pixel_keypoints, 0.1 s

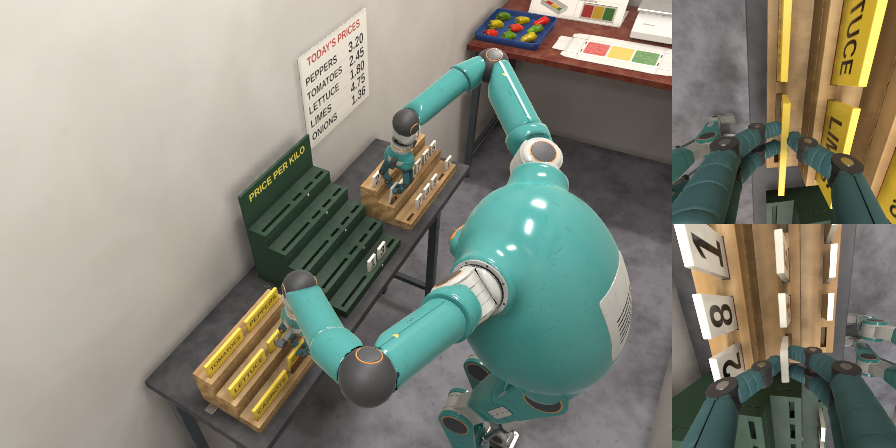R 171 -113 1652, -6 66 75, 84 43 -32, 3, tips 0 -9 145, 12 11 146, -12 11 146. L -87 285 1314, -6 66 74, -84 -43 32, 3, tips 0 11 145, 12 -9 147, -12 -9 147. Base. Camera 1191, -7 -73 -68

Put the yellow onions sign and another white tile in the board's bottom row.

R561395485554440485558443486t500512494i500492497m500490496 L466620497463660497468665498t500488494i500510496m500511496 B500500500
